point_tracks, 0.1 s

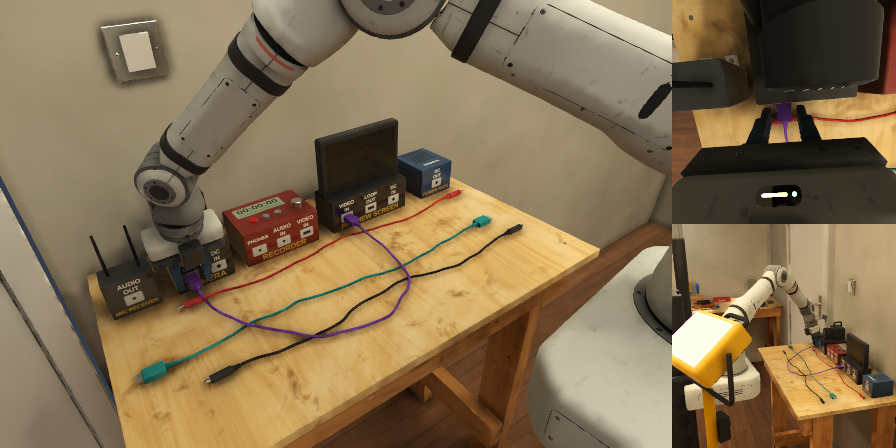R -241 90 741, -9 70 71, 84 -33 43, 35. Base. Camera 500, -6 -84 -53
0: (180.7, 227.0, 0.656)
1: (175.9, 282.7, 0.729)
2: (207.8, 270.5, 0.753)
base: (0.000, 0.000, 0.000)

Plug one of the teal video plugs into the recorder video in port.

0: (177.8, 220.5, 0.637)
1: (171.9, 279.8, 0.707)
2: (203.8, 265.8, 0.734)
